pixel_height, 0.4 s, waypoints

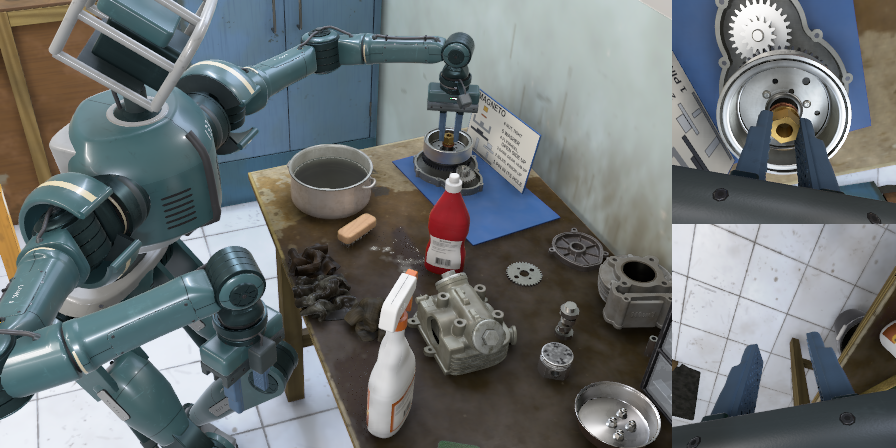R -118 823 686, 1 100 -1, 61 0 80, 40. L 260 903 1498, 0 100 0, -99 0 11, 21. Base. Camera 1001, 0 61 79, 100 0 0

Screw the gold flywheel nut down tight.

R248391178 L448134098500603498479 B500500500
